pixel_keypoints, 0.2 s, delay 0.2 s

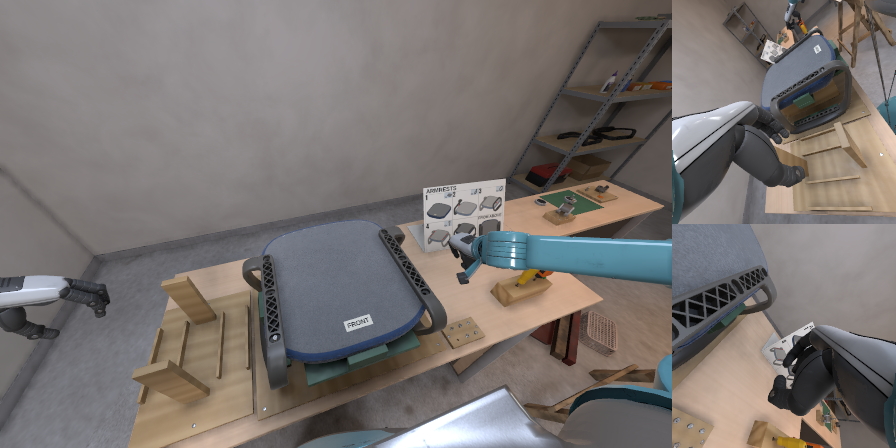R 353 108 633, 33 63 70, -19 -68 71, 8, tips 17 30 106, 18 64 108, 7 44 74. L -474 177 408, 0 75 66, -76 43 -49, 50, tips 15 -14 124, 21 -79 125, 4 -79 125. Base. Head -17 41. Camera 787, 0 -75 -66

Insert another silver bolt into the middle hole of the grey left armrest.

R648557539641600527635584536t500500500i500500500m500500500 L178586500212664497267624503t500500500i500500500m500500500 B500500500 E500500
